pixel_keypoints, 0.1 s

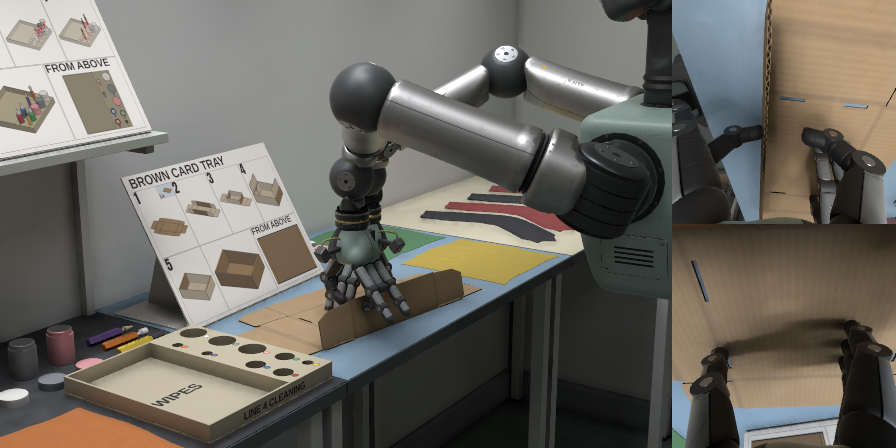R 55 136 1999, 0 97 25, -68 18 -71, 126, tips 0 -76 145, 23 74 147, 0 74 147, -23 75 147. L 30 147 1852, 1 97 24, -74 -15 66, 39, tips 0 28 129, 23 -101 130, 0 -29 131, -23 -101 130. Base. Camera 646, -1 -97 -25

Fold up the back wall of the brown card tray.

R528516500552594500503621500t500501500i500498500m500500500r500500500 L510526505503620502521627508t500500500i500498499m500506498r500498499 B500500500
